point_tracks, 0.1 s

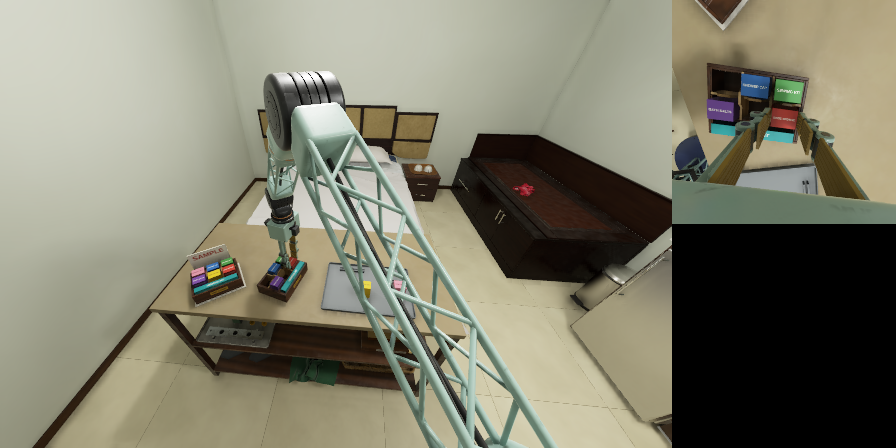R -212 163 1045, 0 79 61, 36 -57 73, 53. Camera 1665, 0 -79 -61
0: (286.1, 238.7, 0.972)
1: (285.5, 263.4, 1.019)
2: (293.5, 252.7, 1.072)

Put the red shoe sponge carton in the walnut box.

0: (286.1, 238.7, 0.971)
1: (284.9, 264.2, 1.015)
2: (294.1, 251.9, 1.076)
